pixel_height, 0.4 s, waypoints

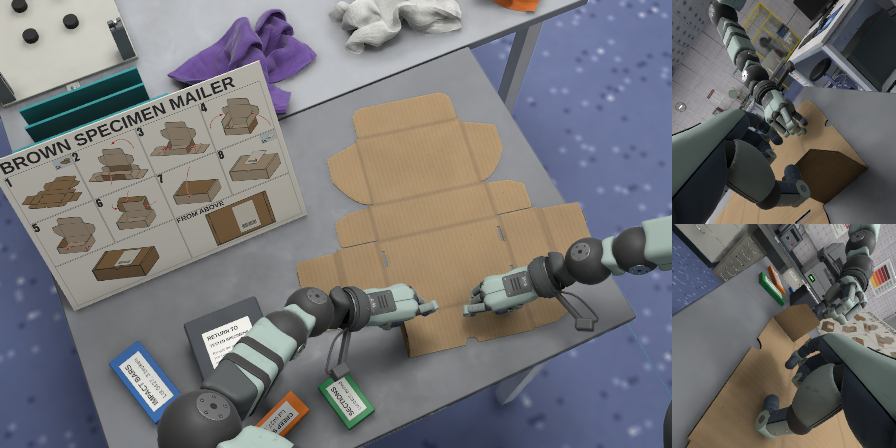R 217 1279 395, -29 96 -4, -94 -30 -18, 23, tips 14 15 90, 13 64 91, 5 37 62, -8 34 56. L 96 1221 369, 36 93 10, -90 37 -23, 17, tips 14 -21 88, 14 -64 91, 5 -37 62, -8 -34 55. Base. Camera 1287, -2 92 40, 100 2 0

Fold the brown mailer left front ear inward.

R482314001499500501499t501500501i500500500m500500500r500500500 L432319032498500504503t501503502i500500500m500500500r501500500 B500500500
